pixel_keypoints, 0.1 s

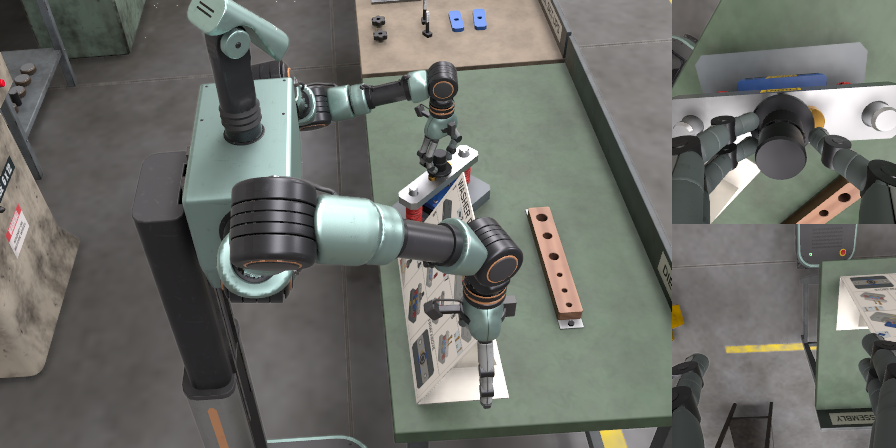R 218 203 1200, 7 71 70, -3 -70 71, 126, tips 0 -75 146, 12 74 147, -12 74 147. L 259 -158 1952, 7 72 69, 79 -47 41, 42, tips 0 30 145, 12 -29 146, -12 -29 146. Base. Camera 2358, -7 -71 -70

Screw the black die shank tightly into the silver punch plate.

R645621500648757500633640500i500500500m500500500 L603341496610392496594407497t500500500i500500500m500499500 B500500500
